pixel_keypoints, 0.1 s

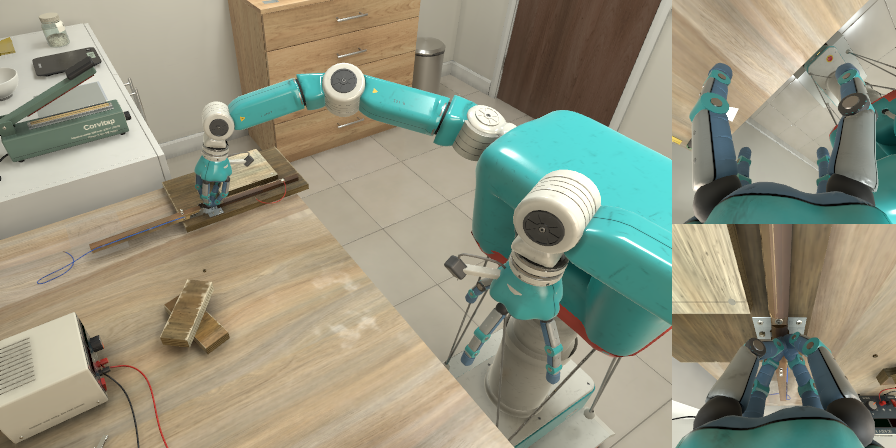R -309 -56 1190, -21 81 54, -23 50 -83, 0, tips 0 -3 122, 6 0 123, 0 5 123, -6 0 123. L 232 146 645, 1 75 67, -51 -57 65, 126, tips 0 73 123, 73 0 123, 0 -73 123, -73 0 123. Camera 797, -1 -74 -67

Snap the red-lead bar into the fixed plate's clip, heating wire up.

R379406508378467509374472509t500526478i462500463m500464463r537500464 L692569501632606501712723501
